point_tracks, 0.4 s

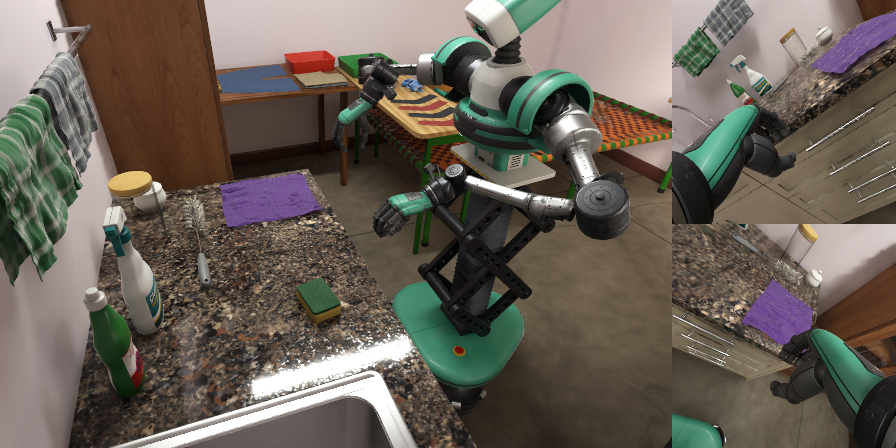R 50 -231 1276, 6 83 56, -97 18 -16, 38, tips 15 20 124, 21 73 125, 4 74 126, -13 73 122, -27 76 109. L 132 15 1136, -40 81 43, 88 21 44, 27, tips 15 -28 124, 21 -70 125, 4 -70 125, -13 -71 121, -28 -73 109. Base. Camera 826, -1 -82 -57
0: (350.1, 105.6, 1.209)
1: (361.2, 143.7, 1.281)
2: (342.4, 146.7, 1.272)
3: (0.015, 0.020, 0.124)
4: (0.021, 0.073, 0.125)
5: (0.004, 0.074, 0.126)
6: (-0.013, 0.073, 0.122)
7: (-0.027, 0.076, 0.109)
10: (406.6, 190.7, 1.084)
11: (392.3, 230.6, 1.146)
12: (377.5, 227.0, 1.126)
13: (0.015, -0.028, 0.124)
14: (0.021, -0.070, 0.125)
15: (0.004, -0.070, 0.125)
16: (-0.013, -0.071, 0.121)
17: (-0.028, -0.073, 0.109)
base: (0.000, 0.000, 0.000)

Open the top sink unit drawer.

5: (0.004, 0.074, 0.125)
10: (411.2, 205.2, 1.121)
11: (387.5, 240.5, 1.177)
12: (373.8, 232.3, 1.154)
13: (0.015, -0.024, 0.124)
14: (0.021, -0.070, 0.126)
15: (0.004, -0.071, 0.126)
